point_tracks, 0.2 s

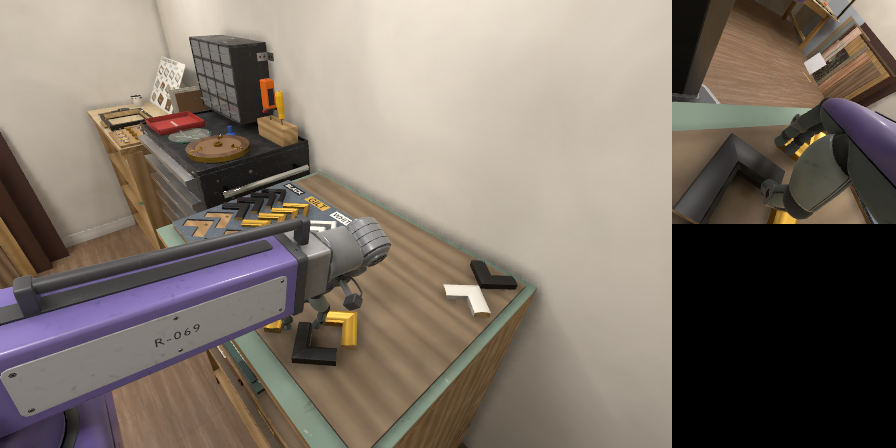R -67 195 657, -2 82 58, -100 -6 5, 40, tips 15 20 122, 24 75 123, 6 75 123, -8 32 78, -19 33 70. Base. Camera 590, 1 -82 -57
0: (298.7, 277.5, 0.588)
1: (316.0, 322.3, 0.656)
2: (286.3, 320.0, 0.659)
3: (0.015, 0.020, 0.122)
4: (0.024, 0.075, 0.123)
5: (0.006, 0.075, 0.123)
6: (-0.008, 0.032, 0.078)
7: (-0.019, 0.033, 0.070)
base: (0.000, 0.000, 0.000)

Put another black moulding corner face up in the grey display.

0: (299.6, 279.0, 0.589)
1: (317.0, 323.8, 0.656)
2: (287.3, 321.6, 0.658)
5: (0.007, 0.075, 0.123)
6: (-0.008, 0.031, 0.078)
7: (-0.018, 0.033, 0.071)
